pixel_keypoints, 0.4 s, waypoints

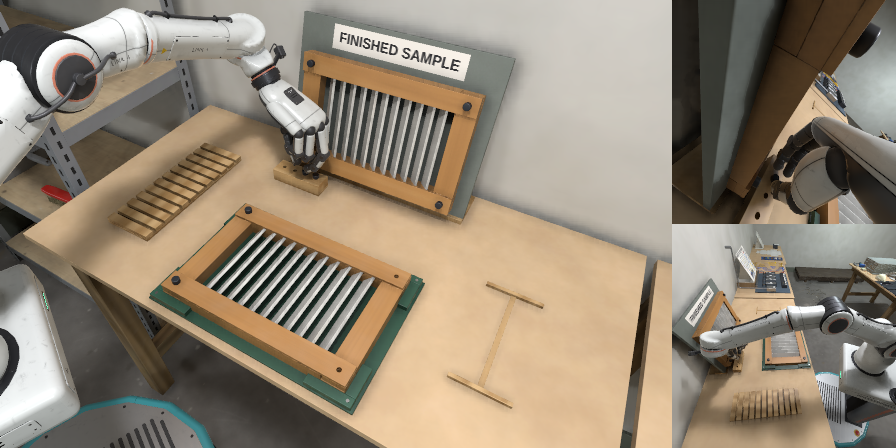R -76 -150 1079, -5 76 65, 89 33 -32, 15, tips 21 48 176, 34 85 178, 8 85 178, -14 57 94, -30 55 85. Base. Camera 736, 0 -70 -71

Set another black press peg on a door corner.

R467343511460408511475416509t500500500i500500500m500499500r500500500l500501499 B500500500
